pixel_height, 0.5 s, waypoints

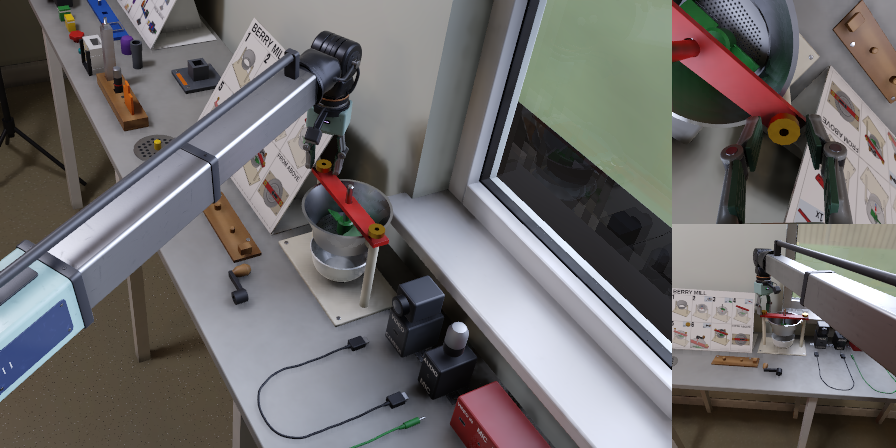R 61 885 1198, 0 100 0, -96 0 27, 42. Camera 1089, 6 65 75, 100 -9 0

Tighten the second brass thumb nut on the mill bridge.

R323162204500414500500
